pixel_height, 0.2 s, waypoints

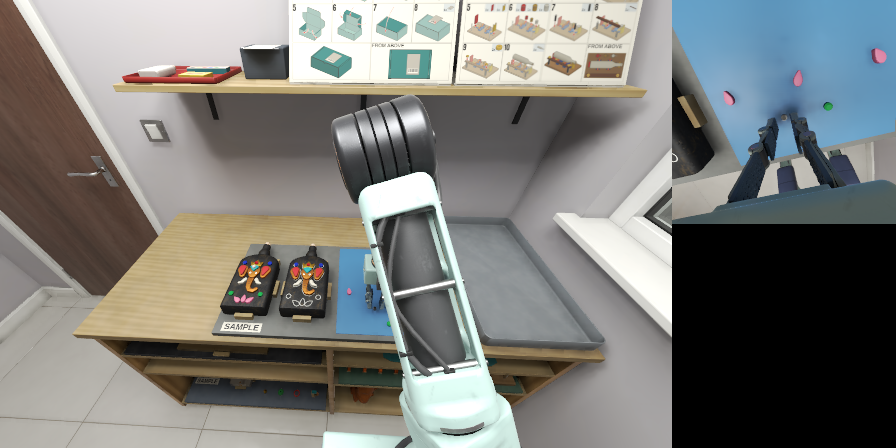R 123 674 435, -1 100 -1, 100 1 -5, 24. Base. Camera 734, 0 64 77, 100 0 0

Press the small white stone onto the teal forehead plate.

R375302056
